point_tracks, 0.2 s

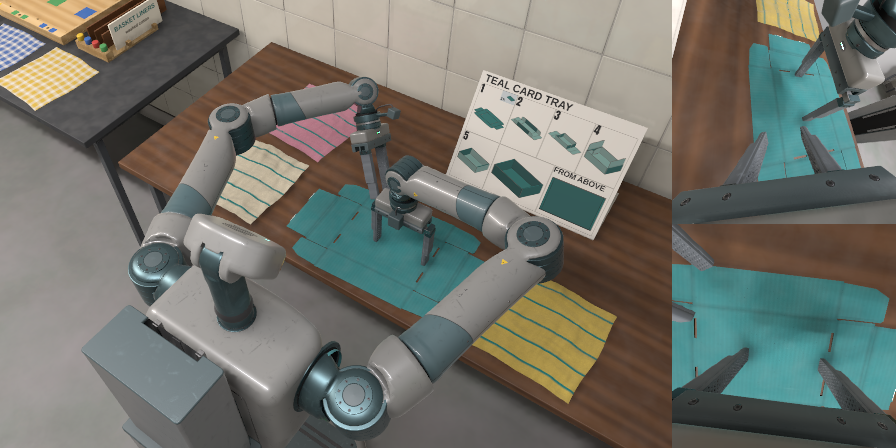R 163 59 1562, 4 64 77, 82 42 -39, 127. L 117 -87 1617, 20 95 24, -51 31 -80, 60. Base. Camera 1257, -4 -64 -77
0: (401.9, 215.5, 1.470)
1: (375.0, 234.1, 1.590)
2: (425.6, 259.3, 1.533)
10: (371.5, 144.7, 1.589)
11: (372.8, 193.9, 1.585)
12: (386.8, 185.8, 1.650)
base: (0.000, 0.000, 0.000)

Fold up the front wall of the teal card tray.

0: (400.6, 218.4, 1.469)
1: (373.8, 236.6, 1.591)
2: (424.3, 262.3, 1.532)
10: (371.7, 144.6, 1.590)
11: (373.0, 193.9, 1.587)
12: (387.0, 185.8, 1.651)
